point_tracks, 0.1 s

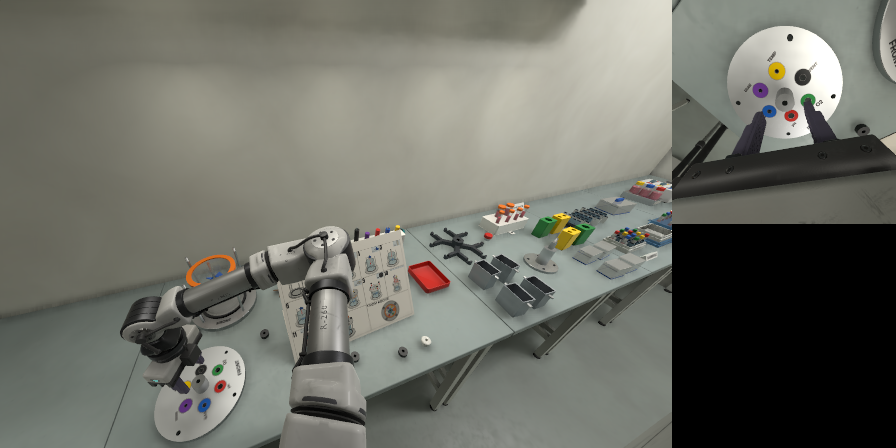R -353 365 545, 0 83 56, 5 -56 83, 54. Base. Camera 698, 0 -83 -56
0: (169.9, 347.0, 0.479)
1: (180.7, 390.5, 0.515)
2: (198.5, 356.8, 0.576)
base: (0.000, 0.000, 0.000)

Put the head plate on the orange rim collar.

0: (170.1, 347.4, 0.480)
1: (180.9, 390.8, 0.516)
2: (198.7, 357.1, 0.577)
